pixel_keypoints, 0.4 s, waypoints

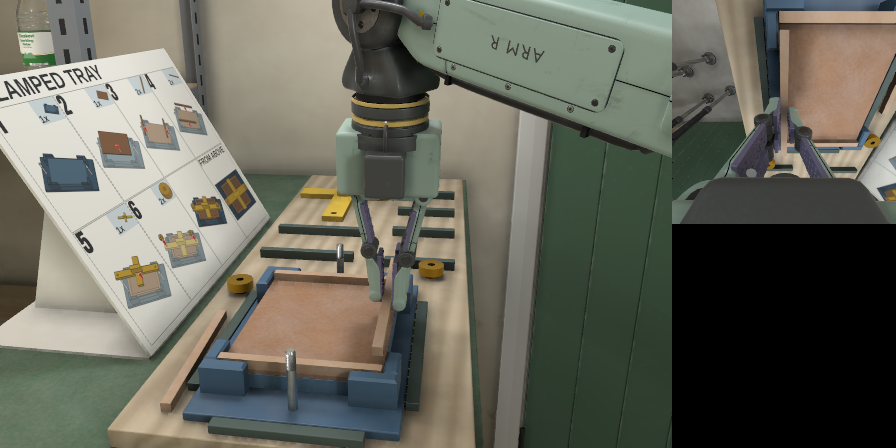R 48 53 580, 2 92 40, -98 -5 17, 8. Base. Camera 326, -2 -94 -33

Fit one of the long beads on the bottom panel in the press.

R551417496562602498540600496 B500500500
